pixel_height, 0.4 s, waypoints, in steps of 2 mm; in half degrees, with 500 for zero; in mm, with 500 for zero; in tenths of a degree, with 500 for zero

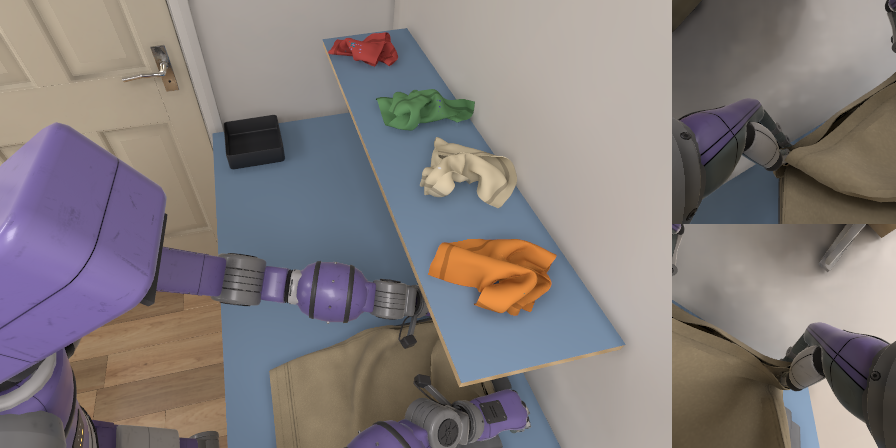R 301 880 261, 40 91 9, 89 -41 21, 0, tips 15 37 125, 22 50 126, 5 52 127, -12 47 122. L 254 880 463, 40 91 9, -89 41 -20, 0, tips 16 -36 124, 21 -48 125, 5 -48 126, -13 -47 121. Base. Camera 1700, -2 76 65, 100 3 0

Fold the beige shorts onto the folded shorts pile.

R506413410499500504500t506543476i496474487m500484491r500500500 L462318411499499504500t504461478i497523487m500513492
